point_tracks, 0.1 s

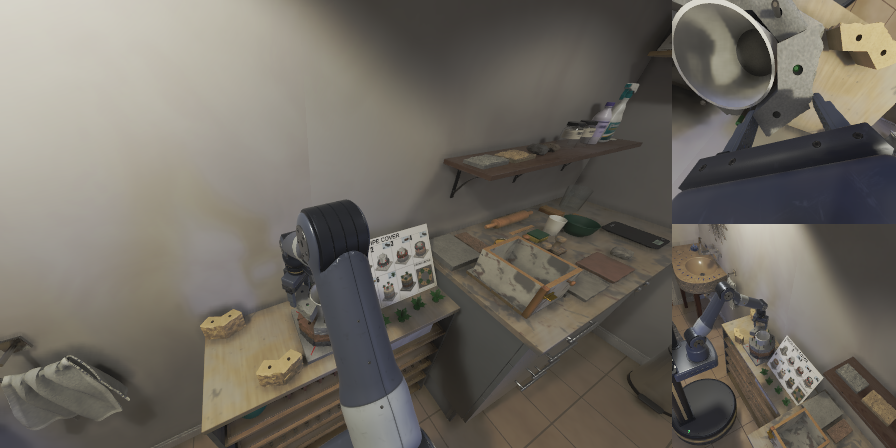R -123 243 786, 0 83 55, -43 50 -75, 78. Base. Camera 829, 0 -84 -54
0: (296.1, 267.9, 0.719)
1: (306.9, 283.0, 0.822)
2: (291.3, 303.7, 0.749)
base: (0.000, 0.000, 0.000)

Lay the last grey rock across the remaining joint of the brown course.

0: (296.6, 273.2, 0.731)
1: (305.9, 289.3, 0.827)
2: (293.2, 306.3, 0.767)
